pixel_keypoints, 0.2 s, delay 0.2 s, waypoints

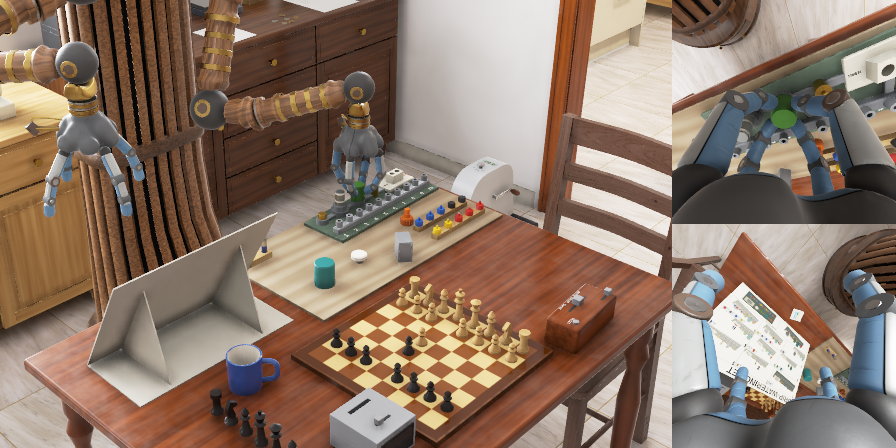R -503 -70 2060, 1 87 50, 70 -36 62, 195, tips 0 -110 179, 109 0 179, 0 109 179, -109 0 179. L 59 -102 2646, 0 87 50, 37 -46 81, 35, tips 0 27 179, 27 1 179, 0 -28 179, -27 -1 179. Base. Camera 2042, -1 -87 -49

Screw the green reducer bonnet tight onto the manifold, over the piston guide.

R253371500216476500302424500t500500500i500500500m500500500r500500500 L521382500519434502522450498t500504499i502500499m500497499r497500499 B500499500
